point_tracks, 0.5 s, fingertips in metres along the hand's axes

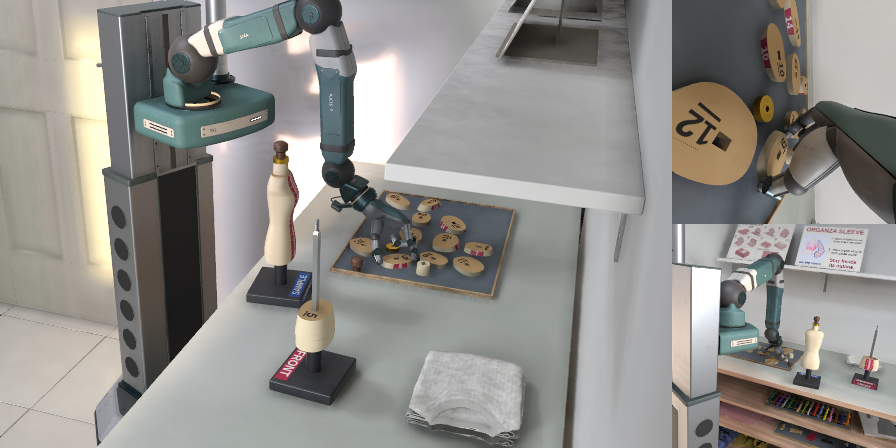R 139 76 1854, 13 98 -17, 96 -9 25, 45, tips 15 6 124, 15 88 126, 6 44 73. Base. Camera 861, 3 -91 -42
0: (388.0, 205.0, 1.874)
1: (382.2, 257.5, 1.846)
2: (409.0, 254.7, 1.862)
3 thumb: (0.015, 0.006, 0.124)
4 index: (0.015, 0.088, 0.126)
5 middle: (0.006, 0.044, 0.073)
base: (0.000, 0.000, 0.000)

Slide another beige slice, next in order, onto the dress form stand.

0: (395.9, 203.4, 1.848)
1: (385.0, 256.0, 1.852)
2: (406.7, 255.9, 1.855)
3 thumb: (0.015, 0.010, 0.124)
4 index: (0.015, 0.084, 0.126)
5 middle: (0.006, 0.044, 0.069)
